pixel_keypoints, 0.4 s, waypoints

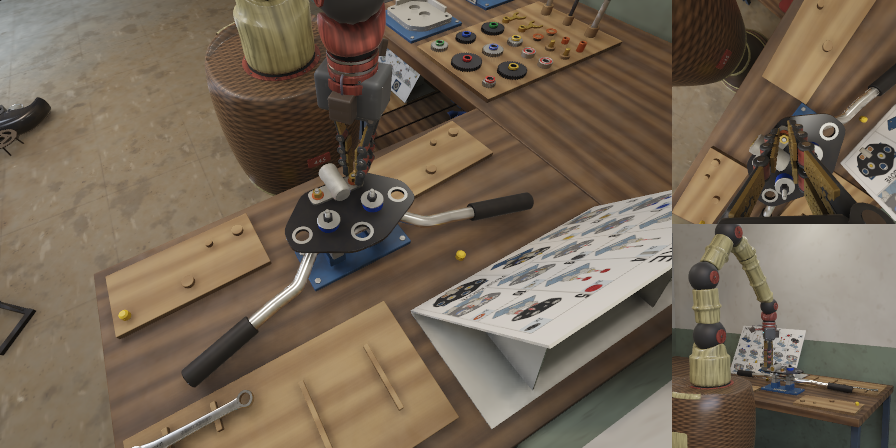R 32 -96 592, 6 57 82, 91 30 -28, 13. Camera 1422, -7 -57 -82

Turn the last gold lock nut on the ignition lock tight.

R521326494518407499525424489
